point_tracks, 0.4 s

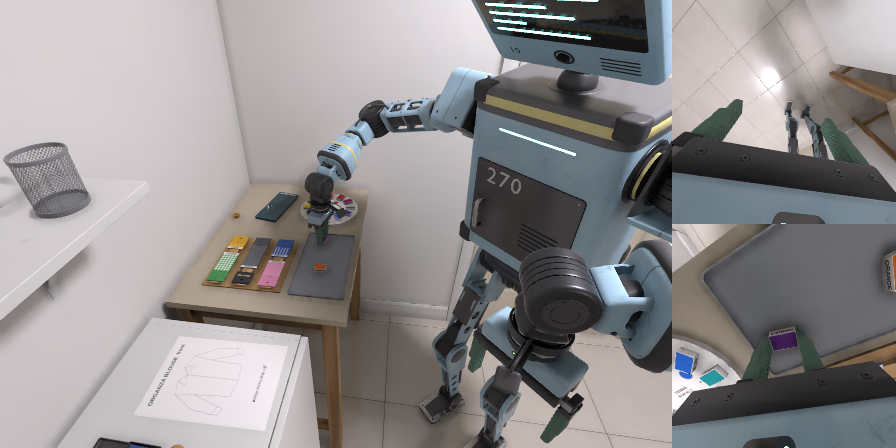R -47 48 1266, 3 82 57, -39 54 -75, 35. L 246 242 513, 3 82 57, -53 -47 70, 110. Base. Camera 786, -3 -82 -57
0: (319.7, 207.7, 1.198)
1: (324.9, 232.4, 1.287)
2: (318.3, 241.4, 1.245)
10: (533.1, 340.1, 0.445)
11: (472.2, 360.1, 0.559)
12: (552.5, 434.5, 0.468)
base: (0.000, 0.000, 0.000)

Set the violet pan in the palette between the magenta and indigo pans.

0: (319.6, 203.0, 1.188)
1: (324.7, 228.3, 1.276)
2: (318.3, 236.9, 1.236)
10: (533.0, 340.2, 0.445)
11: (472.2, 360.1, 0.559)
12: (552.5, 434.6, 0.468)
